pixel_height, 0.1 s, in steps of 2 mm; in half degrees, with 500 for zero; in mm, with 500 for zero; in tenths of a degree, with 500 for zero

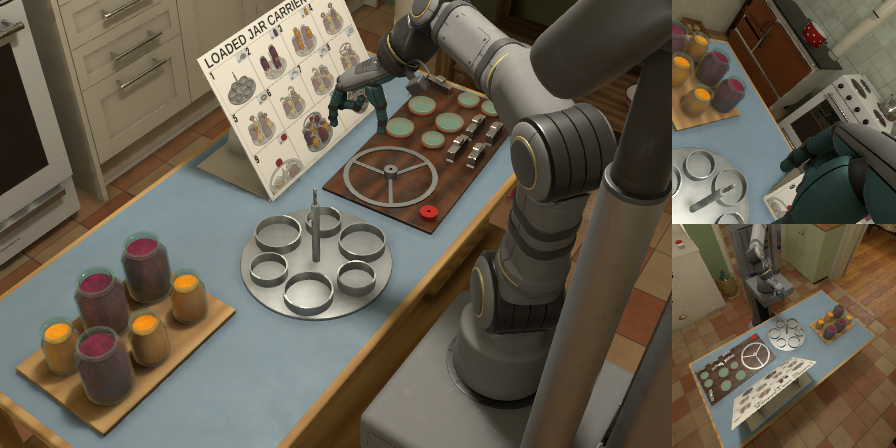R 33 694 948, 1 100 0, -96 0 28, 40, tips 13 3 106, 13 75 107, 5 37 61. Base. Camera 1816, 0 69 73, 100 0 0

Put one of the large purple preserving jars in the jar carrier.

R304127561500482501511t500493499i500507499m500500501
